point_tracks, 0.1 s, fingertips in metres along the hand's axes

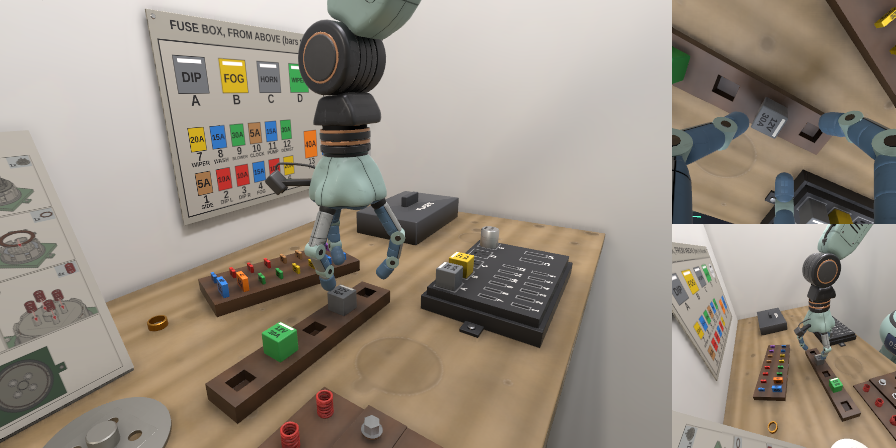R 18 57 484, 4 95 32, 63 -27 72, 68, tips 0 -42 147, 36 21 146, -36 22 146. Base. Camera 282, -4 -95 -31
0: (345.6, 176.5, 0.446)
1: (327.1, 278.9, 0.452)
2: (367.6, 255.2, 0.516)
3 thumb: (0.000, -0.042, 0.147)
4 index: (0.036, 0.021, 0.146)
5 middle: (-0.036, 0.022, 0.146)
base: (0.000, 0.000, 0.000)

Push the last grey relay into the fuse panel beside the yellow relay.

0: (345.9, 185.4, 0.449)
1: (327.5, 287.0, 0.455)
2: (367.8, 262.3, 0.519)
3 thumb: (0.000, -0.041, 0.146)
5 middle: (-0.037, 0.022, 0.146)
